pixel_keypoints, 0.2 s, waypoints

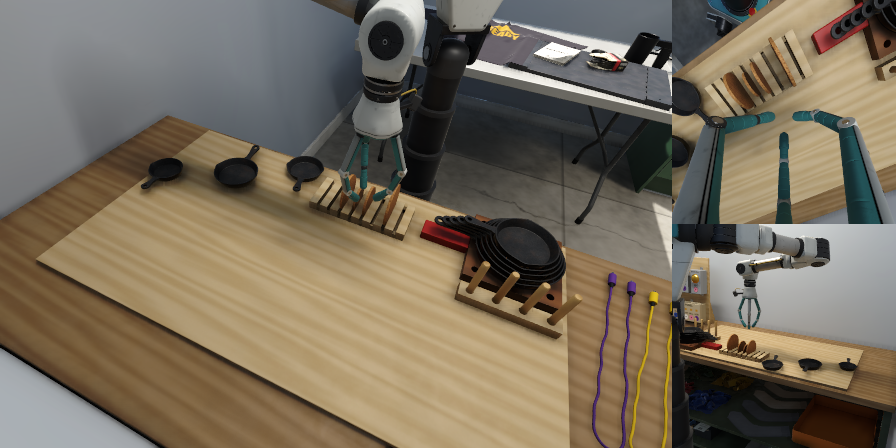R 58 -63 678, -6 68 73, 10 73 -67, 31, tips 0 -22 199, 19 11 199, -19 11 199. Base. Camera 596, 6 -68 -73

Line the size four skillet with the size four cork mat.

R535375500524439503529467497t500500500i500500500m500500500 B491515500
